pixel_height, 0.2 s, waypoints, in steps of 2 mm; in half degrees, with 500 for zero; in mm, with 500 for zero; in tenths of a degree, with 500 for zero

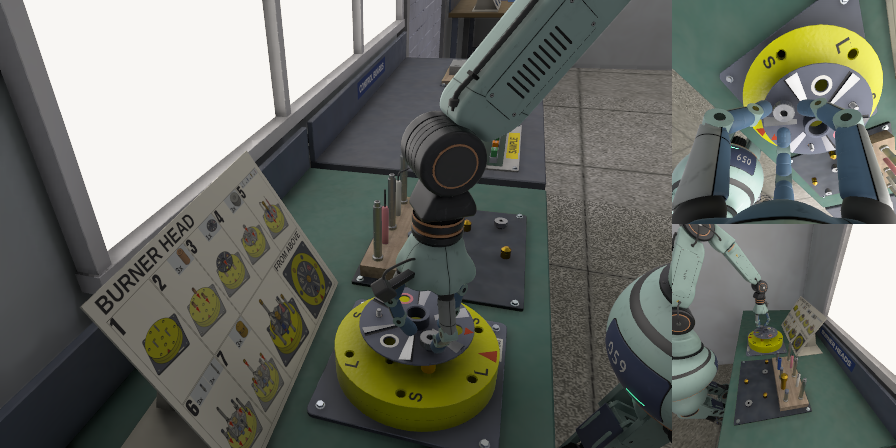R 101 471 508, 0 100 0, -19 0 98, 34, tips 0 -25 147, 23 13 147, -22 12 146. Base. Camera 1448, -3 51 86, 100 5 0

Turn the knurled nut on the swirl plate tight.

R430329488500440500499t500499500i500500500m500501500 B500500500
